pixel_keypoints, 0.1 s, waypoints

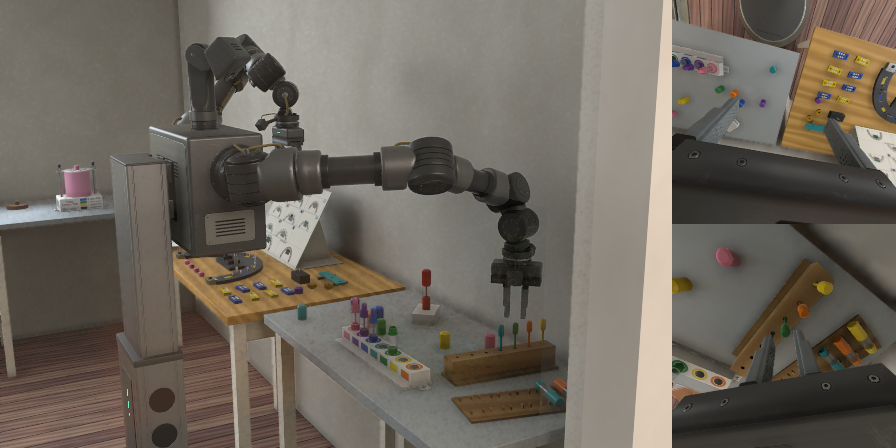R 415 205 1797, 1 98 22, 95 6 -31, 25. L -132 -148 2149, 2 98 21, -45 -18 88, 110. Base. Camera 734, -2 -98 -21

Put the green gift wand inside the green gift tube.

R680559501669632500686634501 L450354500 B501500501
